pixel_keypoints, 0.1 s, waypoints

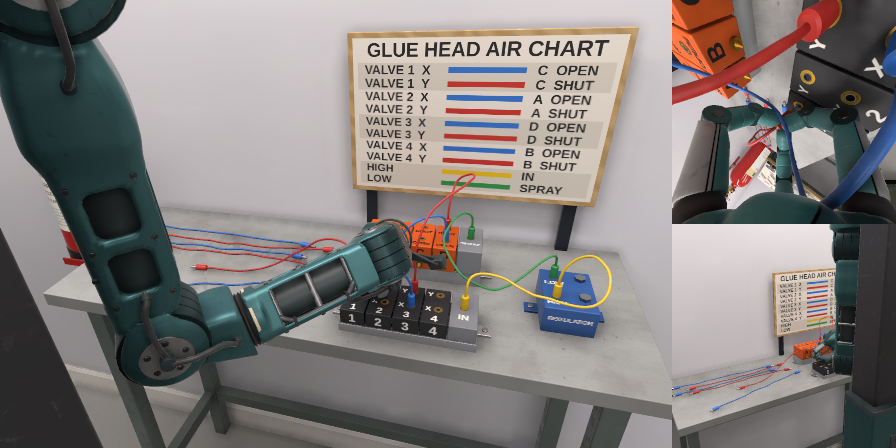R 43 86 807, -24 40 89, -61 65 -46, 7, tips 0 -13 137, 6 3 132, -14 8 137. Base. Camera 534, -5 -87 -48

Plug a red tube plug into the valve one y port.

R546537502526566500520578504t500504497i501500501m505497496 B500500501
